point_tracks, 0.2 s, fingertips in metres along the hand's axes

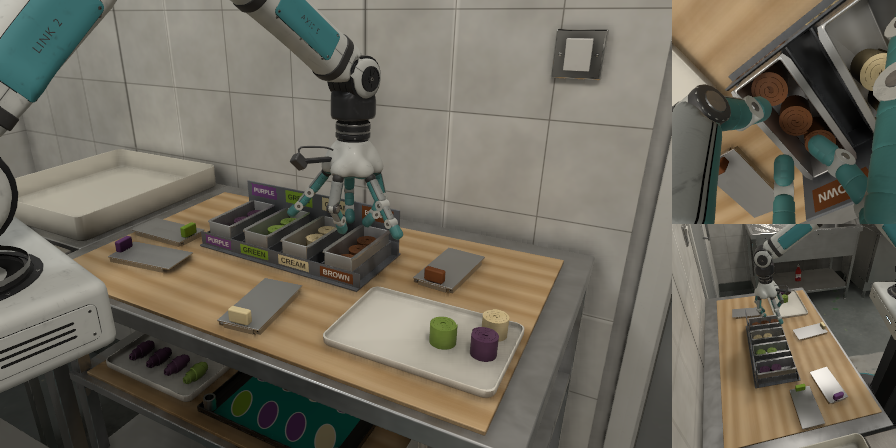R 28 -5 991, -1 94 35, 54 -29 79, 43, tips 0 -29 146, 106 -35 135, 17 24 147, -17 24 147, -109 -35 133. Base. Camera 492, -2 -92 -39
0: (351.6, 154.6, 0.949)
1: (341.2, 225.1, 0.966)
2: (359.1, 215.3, 1.015)
3 thumb: (0.000, -0.029, 0.146)
4 index: (0.106, -0.035, 0.135)
5 middle: (0.017, 0.024, 0.147)
6 ring: (-0.017, 0.024, 0.147)
7 little: (-0.109, -0.035, 0.133)
base: (0.000, 0.000, 0.000)

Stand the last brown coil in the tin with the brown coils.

0: (350.0, 151.9, 0.945)
1: (343.0, 222.1, 0.971)
2: (360.7, 209.5, 1.019)
4 index: (0.110, -0.036, 0.132)
5 middle: (0.016, 0.023, 0.146)
6 ring: (-0.017, 0.023, 0.147)
7 little: (-0.112, -0.037, 0.131)
